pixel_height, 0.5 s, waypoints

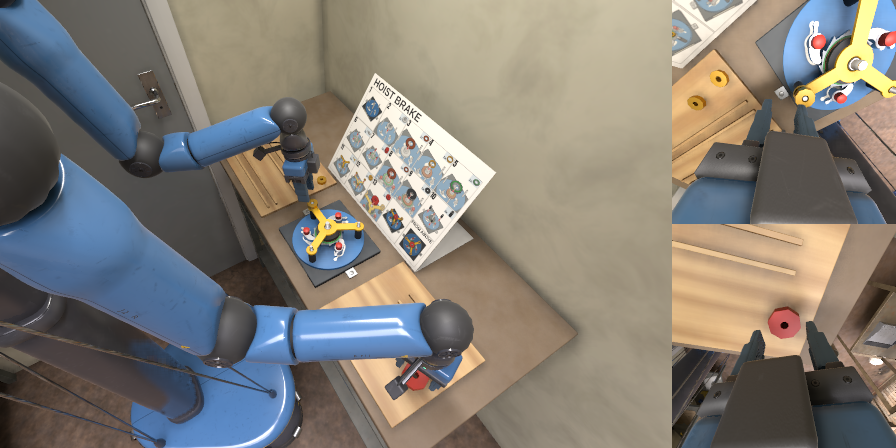R 147 725 190, 0 100 0, 80 0 -60, 60. L -87 700 624, 8 100 -5, -21 -4 -98, 34. Base. Camera 790, -1 80 60, 100 1 0

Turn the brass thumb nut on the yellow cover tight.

R417369065500500500500 L322196085510500516499 B500501500
